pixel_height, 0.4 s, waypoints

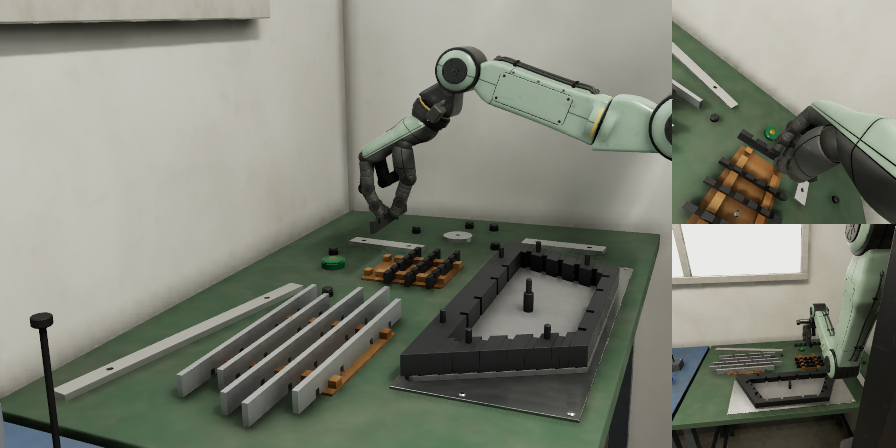R 78 307 1280, 1 100 0, -90 1 43, 2, tips 20 45 148, 31 66 150, 8 67 149, -14 51 68. Base. Camera 417, -1 25 97, 100 4 0

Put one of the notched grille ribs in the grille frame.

R390207111500500501498t502515495i498491497m500494497r500500500 B423500500
